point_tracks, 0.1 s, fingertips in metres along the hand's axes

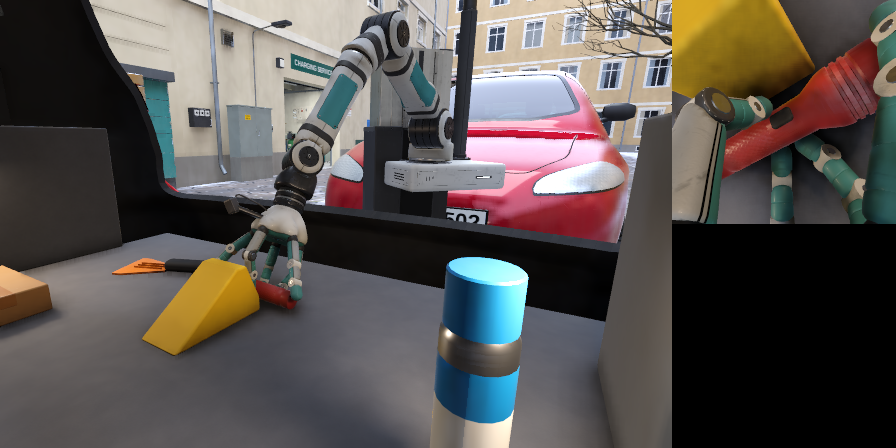R -132 111 642, -27 93 -27, 41 36 84, 28, tips 0 -29 148, 94 -34 142, 10 14 145, -13 15 145, -94 -30 144. Camera 277, 0 -97 -23
0: (281.4, 223.1, 0.675)
1: (252.7, 282.5, 0.622)
2: (268.3, 288.3, 0.662)
3 thumb: (0.000, -0.029, 0.148)
4 index: (0.094, -0.034, 0.142)
5 middle: (0.010, 0.014, 0.145)
6 ring: (-0.013, 0.015, 0.145)
7 little: (-0.094, -0.030, 0.144)

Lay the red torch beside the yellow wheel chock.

0: (281.1, 223.0, 0.674)
1: (252.2, 282.3, 0.621)
2: (268.4, 288.3, 0.663)
3 thumb: (0.000, -0.029, 0.147)
4 index: (0.095, -0.033, 0.142)
5 middle: (0.012, 0.015, 0.144)
6 ring: (-0.014, 0.016, 0.144)
7 little: (-0.096, -0.031, 0.143)
